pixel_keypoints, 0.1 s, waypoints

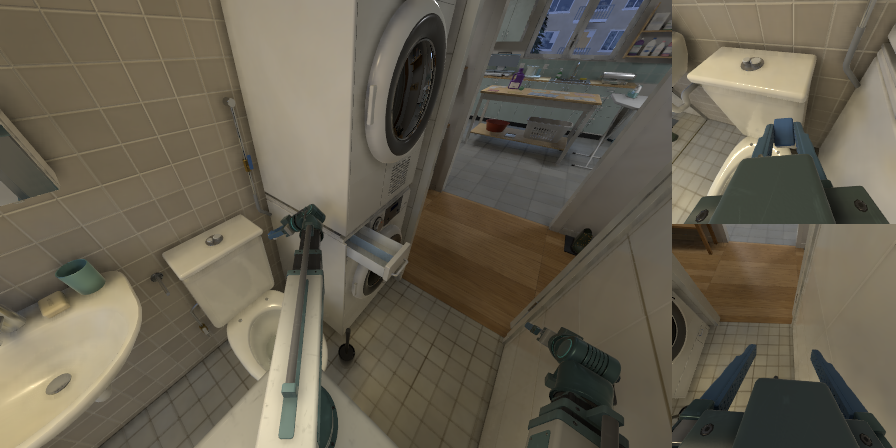R 594 317 628, 49 23 84, 71 44 -54, 80. L -257 41 926, -75 29 60, 35 -60 72, 27. Camera 1478, 0 -78 -63

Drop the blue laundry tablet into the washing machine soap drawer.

R725680499689649499732687499 L477515454459520459454529469
